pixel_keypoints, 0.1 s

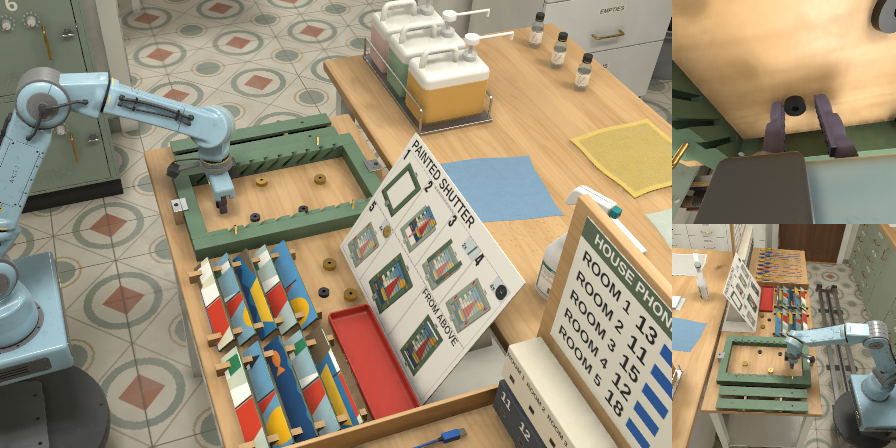R -260 -58 1719, -2 74 67, 33 64 -70, 31. Base. Camera 1968, 2 -74 -67

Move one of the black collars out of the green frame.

R379395500383455494384464506 B500500500
